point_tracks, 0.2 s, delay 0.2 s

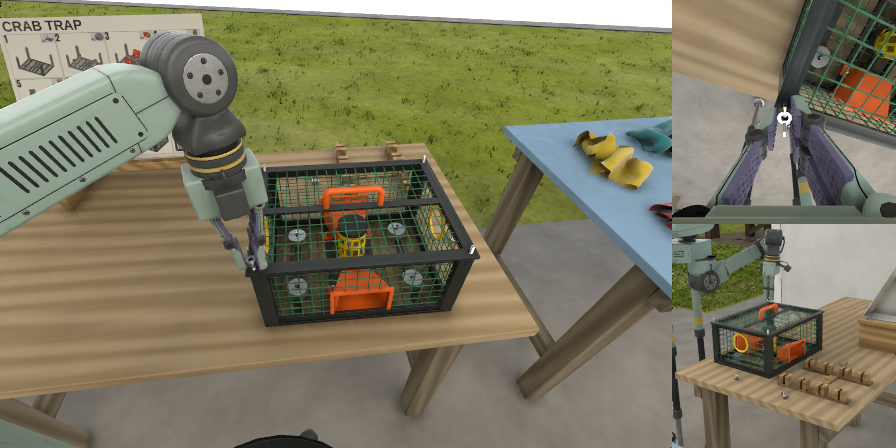R -126 44 465, 6 77 64, 91 -31 29, 14. Base. Head -24 44. Camera 551, 0 -72 -69
0: (224.8, 183.1, 0.388)
1: (236.2, 257.3, 0.460)
2: (259.0, 249.5, 0.470)
base: (0.000, 0.000, 0.000)
head: (-0.420, 0.766)

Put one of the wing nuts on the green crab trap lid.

0: (226.0, 186.9, 0.392)
1: (228.7, 262.8, 0.460)
2: (267.7, 249.3, 0.477)
head: (-0.422, 0.766)
